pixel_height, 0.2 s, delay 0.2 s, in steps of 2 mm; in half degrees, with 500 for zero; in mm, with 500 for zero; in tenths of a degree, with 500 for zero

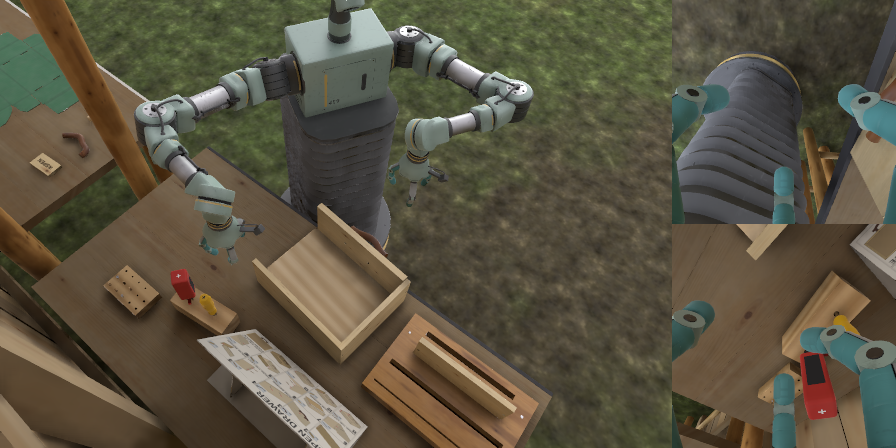R -263 1116 589, -6 100 0, -48 -3 -87, 63, tips 0 -64 147, 20 11 147, -27 16 147. L 244 1178 842, 0 100 -1, -5 -1 -100, 90, tips 0 53 147, 46 -27 146, -46 -26 147. Base. Camera 2141, 2 86 52, 100 -2 0

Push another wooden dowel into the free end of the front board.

R173249521512517505472t500521498i481489491m519489492 L408188482500500500501t500500500i500500501m500500500 B500500500
